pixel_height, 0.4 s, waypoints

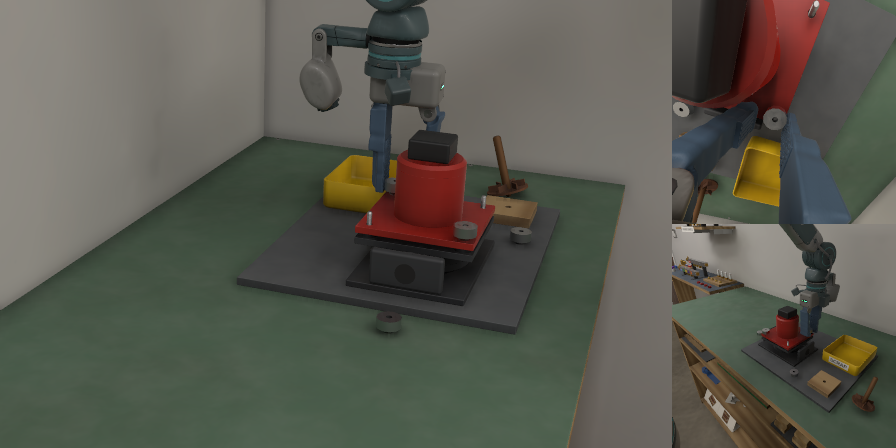R 79 401 1196, 0 100 0, -96 0 27, 34. Camera 488, 1 36 93, 100 -4 0

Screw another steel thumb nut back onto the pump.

R381181088500435500505
